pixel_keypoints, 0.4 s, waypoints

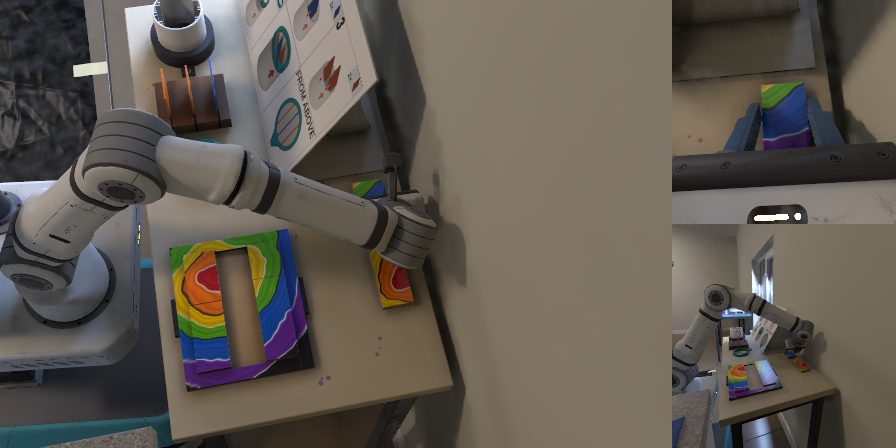R 59 -43 1253, -16 -27 95, 98 -16 12, 48. Camera 1138, 4 -43 -90

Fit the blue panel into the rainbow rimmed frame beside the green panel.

R549482476515458479551449478
